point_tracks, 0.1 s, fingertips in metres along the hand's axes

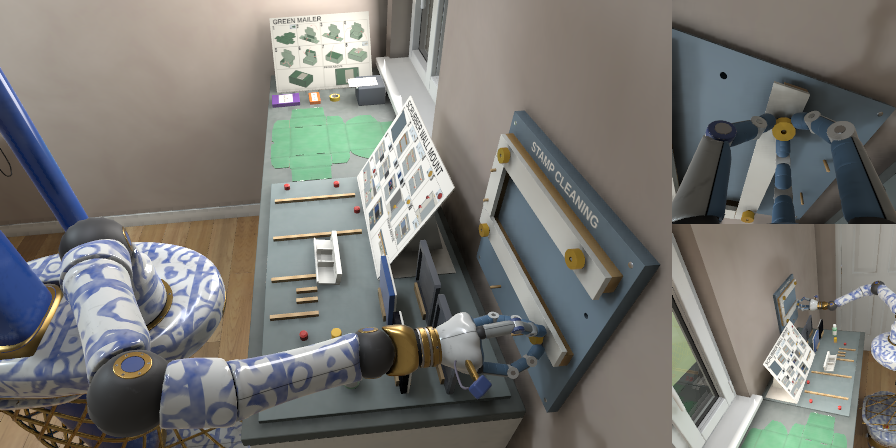R 302 173 649, 100 -9 3, 3 59 81, 23, tips 0 -19 146, 17 9 147, -18 9 147. Base. Camera 801, -4 -74 -67
0: (454.0, 343.1, 0.646)
1: (535.8, 330.1, 0.632)
2: (526.1, 340.5, 0.666)
3 thumb: (0.000, -0.019, 0.146)
4 index: (0.017, 0.009, 0.147)
5 middle: (-0.018, 0.009, 0.147)
base: (0.000, 0.000, 0.000)

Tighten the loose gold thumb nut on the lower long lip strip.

0: (453.9, 342.2, 0.646)
1: (532.8, 323.8, 0.640)
2: (528.2, 345.5, 0.661)
3 thumb: (0.000, -0.020, 0.145)
4 index: (0.018, 0.010, 0.146)
5 middle: (-0.019, 0.010, 0.146)
